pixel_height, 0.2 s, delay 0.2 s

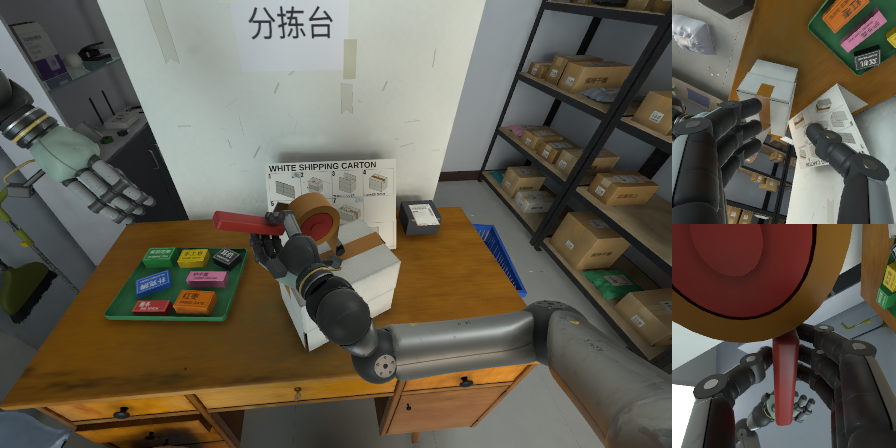R -127 366 421, -59 -3 80, -37 90 -24, 16, tips 0 -17 144, 23 18 147, 0 16 147, -23 14 146. L -354 306 421, 50 86 9, -48 19 85, 44, tips 0 32 145, 23 -30 146, 0 -30 146, -23 -30 146. Base. Head -11 40. Camera 719, 0 65 76, 100 0 0

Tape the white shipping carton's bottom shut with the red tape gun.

R336222337495492490485t500526488i500480492m500481492r500486494 L135200413500500500501t500500500i500500500m500500500r500500500 B500500500
